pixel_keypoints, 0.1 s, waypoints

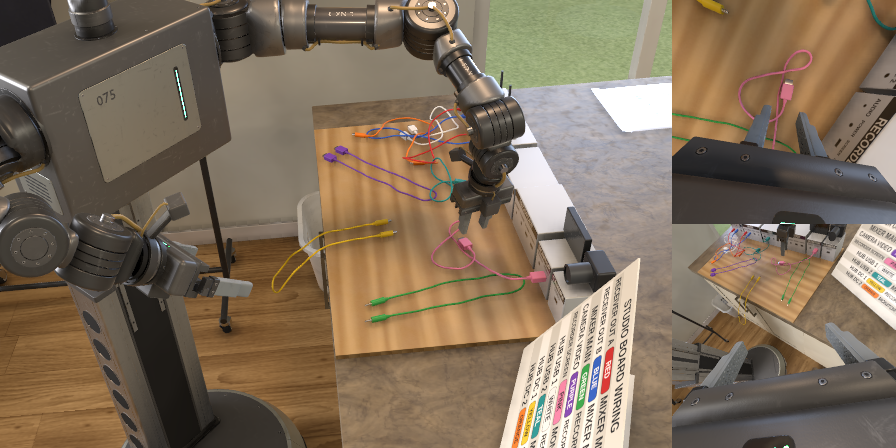R -171 65 1022, 55 16 82, 73 39 -56, 110. L 282 1 1488, -3 63 77, 93 -26 25, 36. Base. Camera 1028, -6 -79 -62

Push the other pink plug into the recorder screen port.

R315552500350539500409598500 L641438506644493503622503505 B501500500
